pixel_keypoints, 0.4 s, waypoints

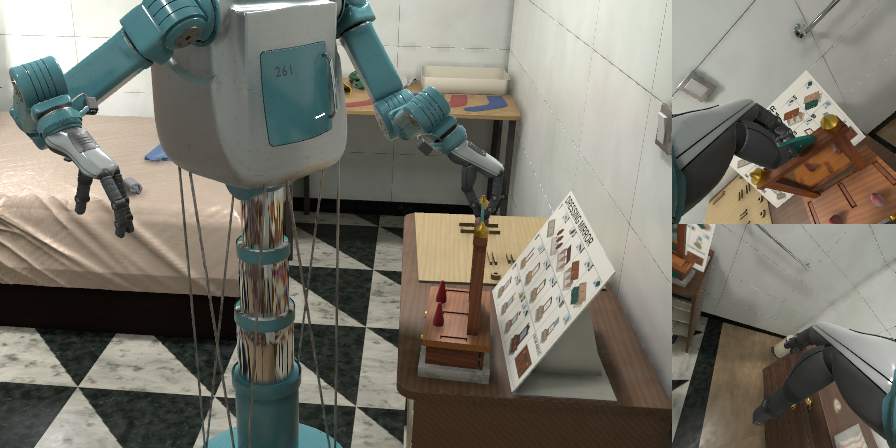R -360 -11 1180, -1 92 38, 77 25 -59, 96, tips 15 -12 123, 21 106 124, 4 106 125. L 281 -25 1465, 6 94 33, -99 0 17, 0, tips 15 -39 124, 25 -53 125, 5 -53 124. Base. Camera 832, 1 -93 -38

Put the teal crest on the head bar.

R260377499247475499291503500t500500500i500500500 L644388501639478502649479502t505463479i494518491m500517490 B500501500
